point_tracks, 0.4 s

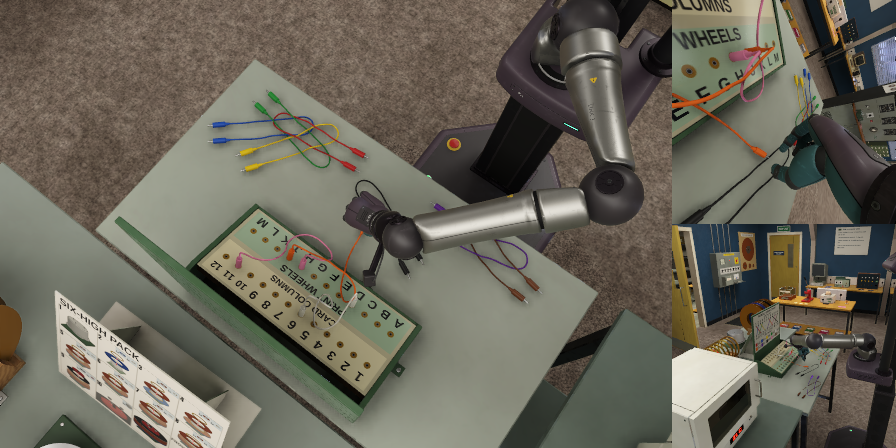R 71 -6 1359, 25 4 97, -85 -46 24, 11, tips 15 28 125, 15 64 125, 6 44 74, -10 41 66, -22 40 60. Base. Camera 2192, -1 -32 -95
0: (355.3, 217.7, 1.243)
1: (373.7, 223.6, 1.355)
2: (361.5, 217.1, 1.362)
3: (0.015, 0.028, 0.125)
4: (0.015, 0.064, 0.125)
5: (0.006, 0.044, 0.074)
6: (-0.010, 0.041, 0.066)
7: (-0.022, 0.040, 0.060)
base: (0.000, 0.000, 0.000)

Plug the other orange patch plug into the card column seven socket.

0: (351.4, 241.3, 1.300)
1: (369.4, 226.2, 1.408)
2: (356.7, 221.3, 1.412)
4: (0.015, 0.065, 0.126)
